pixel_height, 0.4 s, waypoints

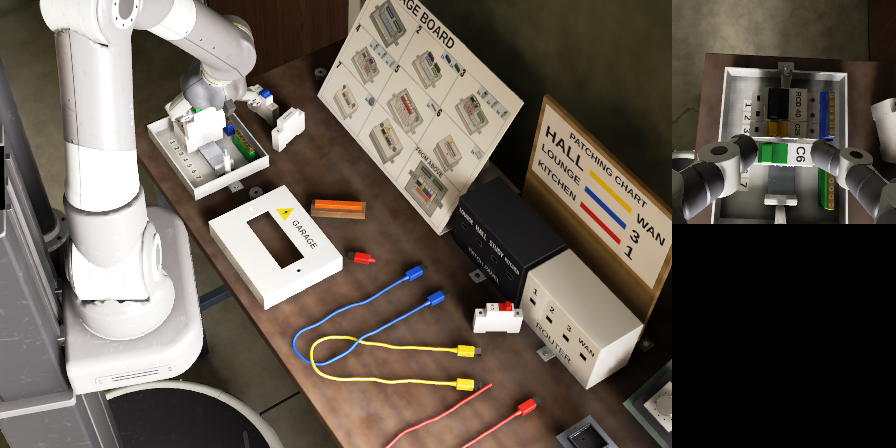R -243 1390 1362, -25 88 40, 84 0 54, 38, tips 0 -32 175, 30 98 175, 0 29 178, -30 97 175. Camera 1521, 0 79 62, 100 0 0

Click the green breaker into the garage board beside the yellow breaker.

R204118094500500500484t500537484i500498501m500446470r500498501
